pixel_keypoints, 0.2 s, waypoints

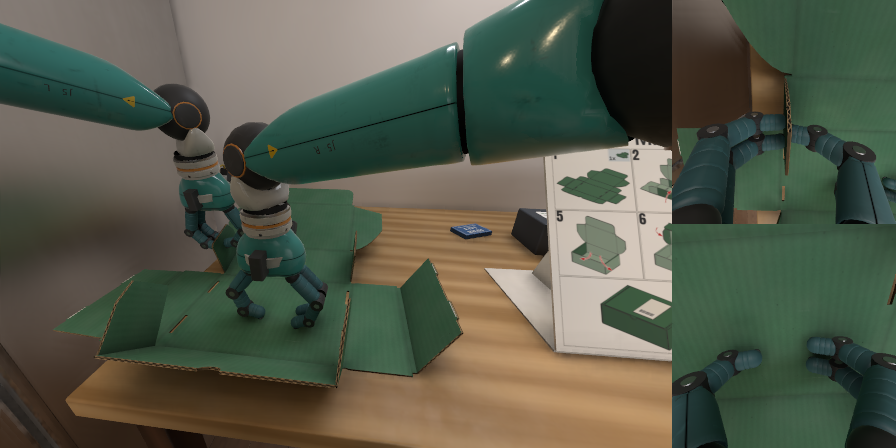R -84 141 358, 0 92 39, 99 5 -12, 43, tips 0 -31 130, 12 30 130, -12 30 130. L -214 43 461, 1 84 54, 99 7 -12, 0, tips 0 10 130, 12 -5 130, -12 -5 131. Base. Head 8 23. Camera 272, 0 -92 -39

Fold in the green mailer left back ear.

R437550517422649516468657513t500497502i500501504m500512506 L359457425390541454377540457t500485488i500515490m500513490 B500500500 E499500
